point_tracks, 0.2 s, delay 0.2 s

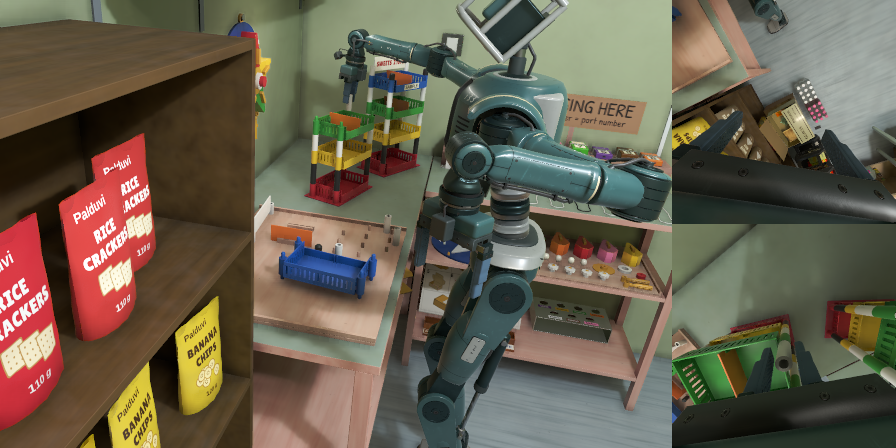R 46 -444 2024, -15 87 46, 53 -32 78, 30. L 186 83 956, -8 90 43, 63 37 -68, 110. Base. Camera 1580, 7 -90 -42
0: (353.5, 64.0, 1.968)
1: (344.2, 99.0, 2.004)
2: (351.5, 96.9, 2.043)
10: (457.7, 207.3, 0.904)
11: (476.8, 290.2, 0.912)
12: (417.4, 256.6, 1.000)
base: (0.000, 0.000, 0.000)

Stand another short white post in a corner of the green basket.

0: (353.8, 60.8, 1.963)
1: (344.2, 96.0, 1.997)
2: (352.0, 93.8, 2.040)
10: (457.6, 207.3, 0.905)
11: (476.8, 290.3, 0.912)
12: (417.3, 256.7, 1.000)
